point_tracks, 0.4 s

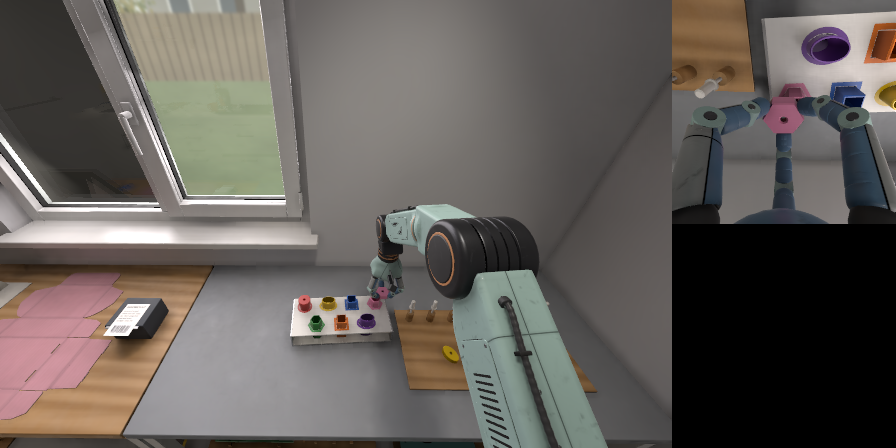R 150 216 821, 0 82 57, -87 -28 41, 34, tips 0 -25 146, 21 12 146, -23 13 146. Base. Camera 799, 0 -81 -58
0: (385.9, 262.8, 0.752)
1: (389.8, 293.4, 0.810)
2: (374.0, 287.0, 0.832)
3: (0.000, -0.025, 0.146)
4: (0.021, 0.012, 0.146)
5: (-0.023, 0.013, 0.146)
base: (0.000, 0.000, 0.000)

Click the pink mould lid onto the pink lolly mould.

0: (379.0, 265.1, 0.774)
1: (380.8, 293.5, 0.836)
2: (369.8, 289.1, 0.850)
3: (0.000, -0.018, 0.144)
4: (0.014, 0.007, 0.143)
5: (-0.016, 0.009, 0.144)
